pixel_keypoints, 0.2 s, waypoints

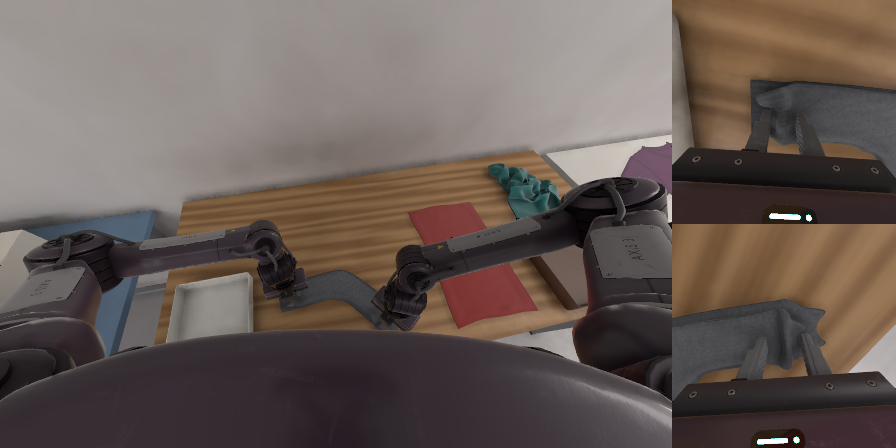R 149 266 646, 1 54 84, 72 58 -38, 41. L -135 211 681, 0 54 84, 96 -25 16, 29. Base. Head 0 57. Camera 716, 0 -54 -84

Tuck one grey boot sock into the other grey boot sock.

R559621501539620506562651495 L447583499466596502444606497 B500500500
